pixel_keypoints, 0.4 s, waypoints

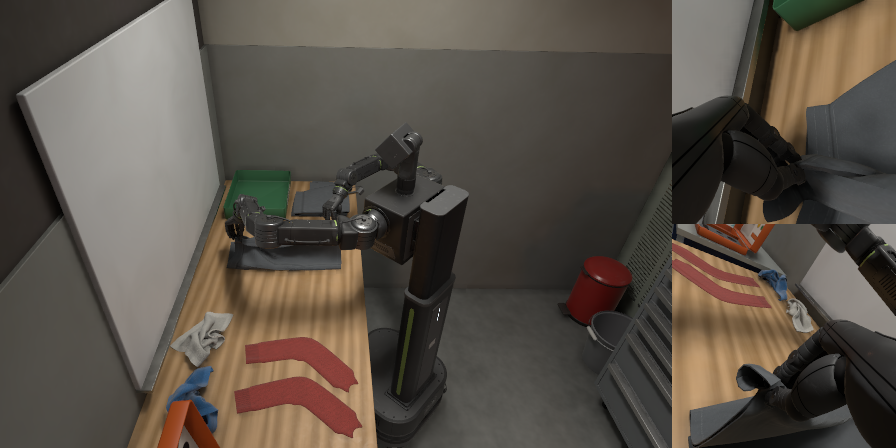R -9 -1 1817, -2 95 31, -64 23 -74, 0, tips 13 29 104, 18 40 105, 4 42 107, -11 38 102, -24 40 92. L -406 51 1866, -2 91 41, 71 30 -63, 0, tips 14 -27 104, 18 -40 105, 4 -37 105, -11 -38 102, -24 -40 92. Base. Camera 1254, 2 -81 -59

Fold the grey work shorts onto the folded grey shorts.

R497456497498498497495500497t506539477i496478487m501484491r500500499 L399478497403519497401517497t505460477i497522487m501509493r500500500l500500500 B499501500
